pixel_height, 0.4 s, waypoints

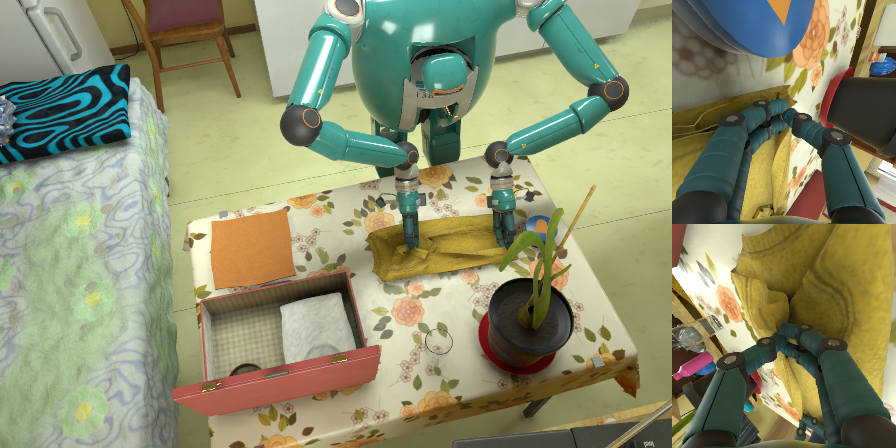R 134 1248 751, 8 79 -61, 14 59 79, 0, tips 0 -5 145, 12 3 147, -12 2 146. L 386 1261 747, 10 66 -74, 9 -75 -66, 0, tips 0 7 146, 12 -5 146, -12 -3 146. Base. Camera 1290, -4 84 55, 100 5 0

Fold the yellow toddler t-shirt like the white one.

R410242046505500501500t500490499i500512499m500513500 L507243033506500500500t500508498i500490499m500488499 B500500500
